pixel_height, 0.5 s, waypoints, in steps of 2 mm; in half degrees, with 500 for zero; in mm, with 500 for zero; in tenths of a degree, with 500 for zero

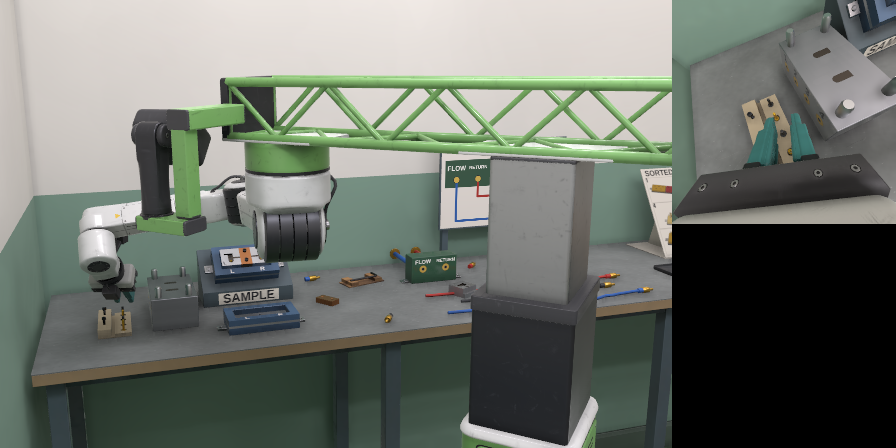R -508 546 1664, -1 67 74, 100 0 1, 22. Base. Camera 1455, 0 22 98, 100 1 0

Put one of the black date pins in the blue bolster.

R122313429500500500500 B500500500
